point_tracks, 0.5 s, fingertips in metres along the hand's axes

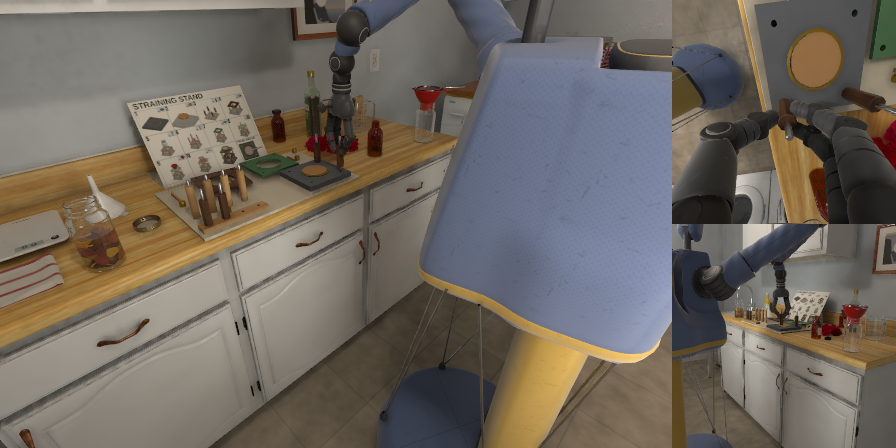R 16 -258 1187, -1 83 55, -52 -47 71, 12, tips 0 -17 176, 15 17 177, -15 17 177. Base. Camera 1426, -2 -85 -52
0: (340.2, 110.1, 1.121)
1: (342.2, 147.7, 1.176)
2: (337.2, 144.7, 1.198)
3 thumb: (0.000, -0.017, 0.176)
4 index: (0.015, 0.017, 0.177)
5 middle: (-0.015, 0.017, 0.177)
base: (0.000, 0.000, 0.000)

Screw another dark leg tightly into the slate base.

0: (340.4, 114.3, 1.128)
1: (341.3, 150.9, 1.187)
2: (338.2, 149.0, 1.201)
3 thumb: (0.000, 0.000, 0.169)
4 index: (0.015, 0.003, 0.172)
5 middle: (-0.015, 0.001, 0.172)
